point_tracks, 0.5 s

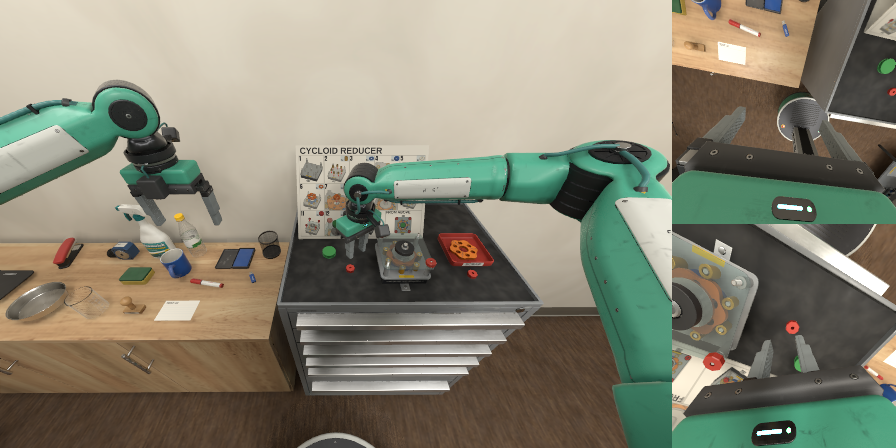R 55 72 619, -1 76 64, -80 38 -46, 34. L -310 -11 469, 0 77 64, 100 -1 1, 110. Base. Camera 531, 0 -76 -65
0: (358.4, 214.7, 0.542)
1: (362.3, 244.8, 0.631)
2: (347.4, 253.2, 0.606)
10: (157.5, 164.0, 0.392)
11: (218.0, 217.3, 0.470)
12: (155.5, 217.8, 0.468)
base: (0.000, 0.000, 0.000)

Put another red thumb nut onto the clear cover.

0: (352.6, 228.5, 0.558)
1: (353.3, 254.0, 0.654)
2: (345.9, 267.1, 0.616)
10: (157.5, 163.9, 0.392)
11: (217.9, 217.3, 0.470)
12: (155.5, 217.7, 0.468)
